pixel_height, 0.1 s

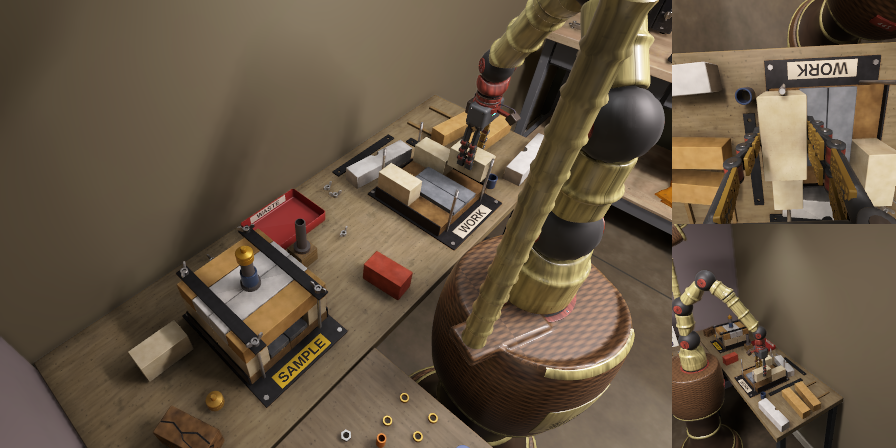R 388 839 1022, 0 100 0, -70 0 -72, 56. Base. Camera 981, 0 74 67, 100 0 0

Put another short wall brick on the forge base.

R470161120500500500488 B500500500
